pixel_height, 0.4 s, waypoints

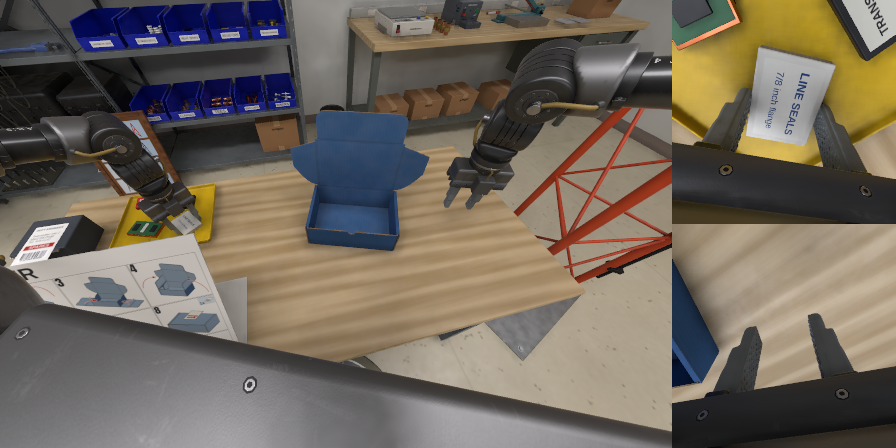R 309 421 378, 1 100 2, 99 0 -11, 44. L -448 540 403, 0 100 0, 64 0 77, 57. Base. Head 10 54. Camera 556, 0 80 59, 100 0 0

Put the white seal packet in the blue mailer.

R458202136 L183219031499499500491 B500500500
